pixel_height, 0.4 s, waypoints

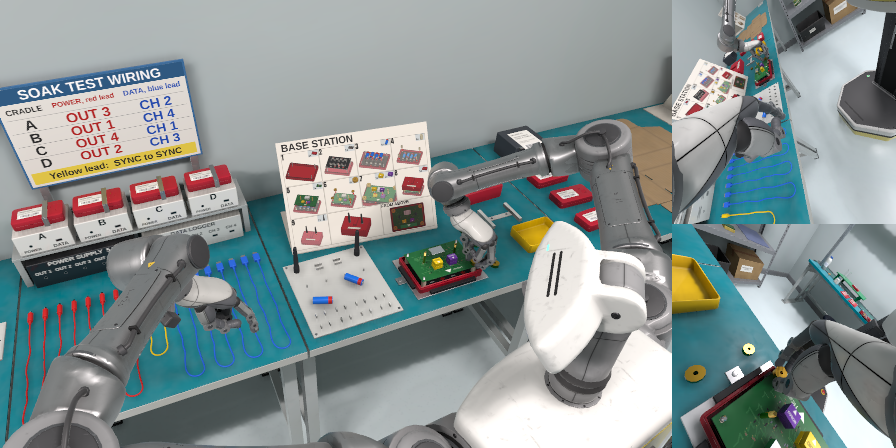R 339 944 974, 0 100 0, 75 0 -66, 15, tips 16 35 134, 25 66 136, 7 66 135, -11 47 60. L -224 767 598, -12 99 -8, -80 -14 -59, 0, tips 27 -85 102, 31 -119 131, 6 -44 70, -11 -41 63. Base. Camera 998, -1 65 76, 100 1 0

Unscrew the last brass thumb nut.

R474258053500504500501t500500499i500501500m500502500r500500500 L216336231t500500500i500500500m501500499r500501501
